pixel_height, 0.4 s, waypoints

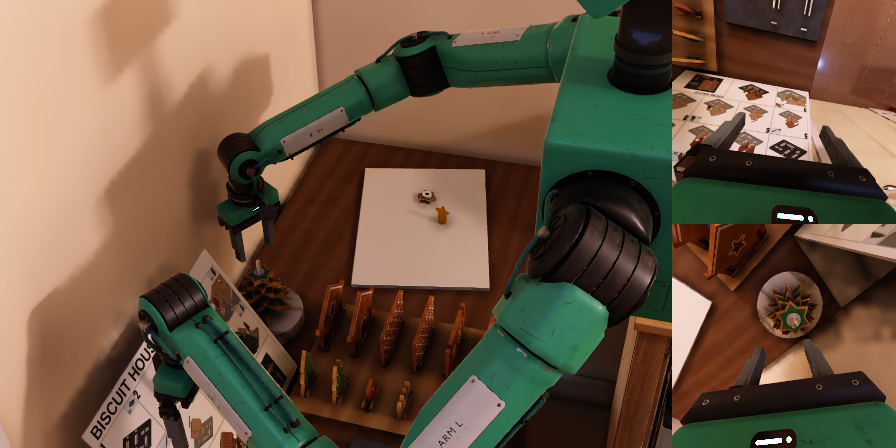R -223 1168 1352, 0 100 0, -76 0 -65, 57. L -261 1059 872, 0 100 0, -32 0 -95, 110. Base. Camera 1329, -4 64 77, 100 6 0

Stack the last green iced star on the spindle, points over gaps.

R319217132500524500500 L198407272500500500500 B500500500
